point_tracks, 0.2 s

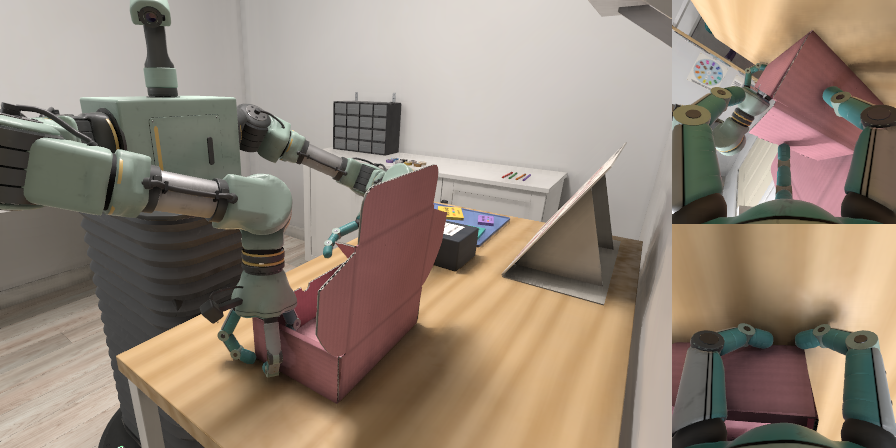R -106 210 592, -2 98 20, -39 -19 90, 26, tips 0 -22 133, 19 11 132, -17 10 129. L 36 66 735, -47 65 -60, 56 74 36, 97, tips 0 57 147, 49 -28 147, -49 -28 147. Base. Camera 396, 1 -94 -33
0: (263.0, 287.1, 0.567)
1: (267.8, 371.2, 0.571)
2: (260.8, 355.3, 0.612)
3: (0.000, -0.022, 0.133)
4: (0.019, 0.011, 0.132)
5: (-0.017, 0.010, 0.129)
10: (380.7, 217.2, 0.806)
11: (371.3, 280.3, 0.756)
12: (336.9, 235.5, 0.714)
13: (0.000, 0.057, 0.147)
14: (0.049, -0.028, 0.147)
15: (-0.049, -0.028, 0.147)
base: (0.000, 0.000, 0.000)

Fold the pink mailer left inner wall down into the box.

0: (264.2, 295.6, 0.574)
1: (268.8, 382.8, 0.567)
2: (258.9, 360.1, 0.625)
3: (0.000, -0.022, 0.132)
5: (-0.043, 0.022, 0.142)
10: (378.6, 218.7, 0.796)
11: (373.7, 284.5, 0.754)
12: (336.5, 244.5, 0.705)
